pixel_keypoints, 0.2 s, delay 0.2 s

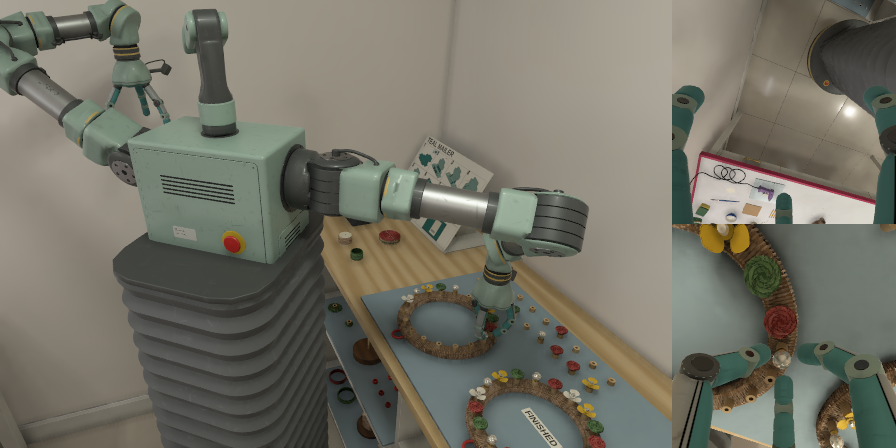R 361 254 1134, 0 88 48, 30 45 -84, 28, tips 0 -22 146, 19 11 146, -19 11 146. L -505 -270 1222, 1 88 47, 94 15 -30, 142, tips 0 82 147, 71 -41 147, -71 -41 147. Base. Camera 1657, -1 -88 -48

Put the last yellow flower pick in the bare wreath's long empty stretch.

R688603461672655466686678460t500499501i500500500m500500501 L295272500331347500280339500 B500500500
